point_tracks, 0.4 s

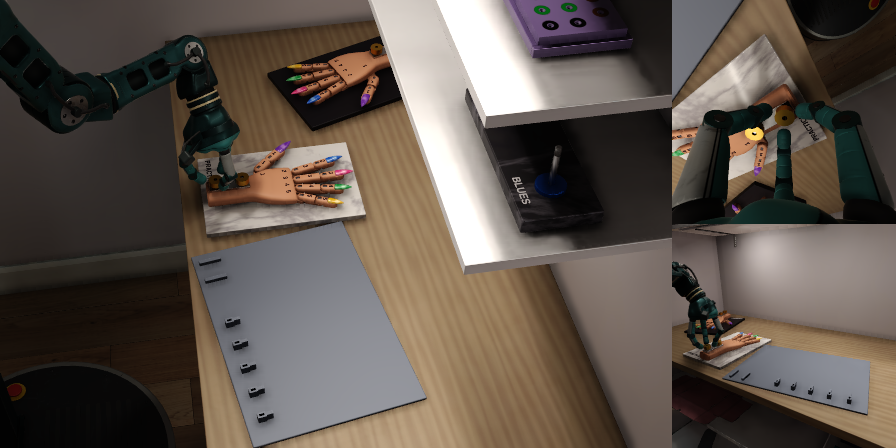R -225 -90 1918, -1 69 72, -61 -58 54, 33, tips 0 -25 152, 21 12 152, -21 12 153. Base. Camera 1389, 0 -70 -72
0: (209.8, 125.8, 1.831)
1: (222.3, 182.7, 1.903)
2: (206.9, 167.1, 1.932)
3: (0.000, -0.025, 0.152)
4: (0.021, 0.012, 0.152)
5: (-0.021, 0.012, 0.153)
base: (0.000, 0.000, 0.000)

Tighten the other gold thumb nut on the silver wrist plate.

0: (209.4, 127.0, 1.833)
1: (228.4, 177.1, 1.918)
2: (200.4, 175.4, 1.920)
4: (0.021, 0.012, 0.153)
5: (-0.021, 0.012, 0.152)
